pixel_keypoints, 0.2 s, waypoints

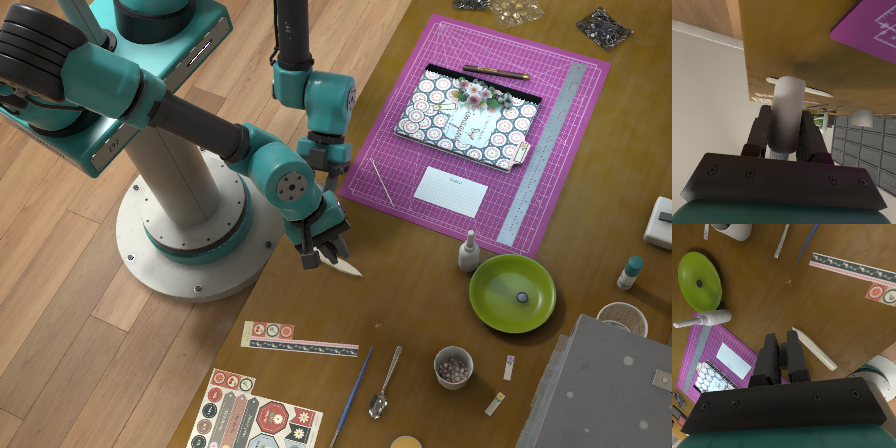R 1 44 1315, 45 62 64, -87 46 16, 11. L -34 -57 1473, -14 96 25, 96 20 -22, 31. Camera 1349, -11 -45 -88

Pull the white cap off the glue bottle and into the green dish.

R487488507532541503523553501 L492361504495456504473450504
